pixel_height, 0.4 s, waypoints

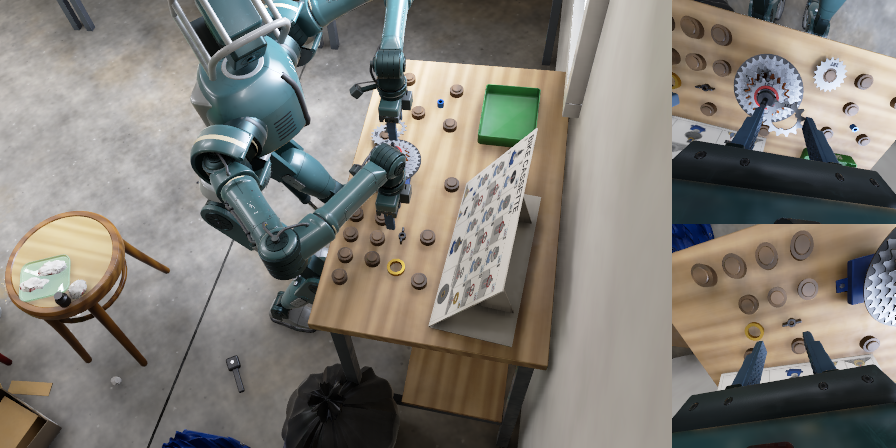R -37 1334 867, 0 100 0, 25 0 97, 52. L -18 1276 1091, 1 100 -1, 24 1 97, 55. Base. Camera 1462, -11 84 53, 99 13 0

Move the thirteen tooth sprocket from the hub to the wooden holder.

R391149195500500500500 L409105118500500500490
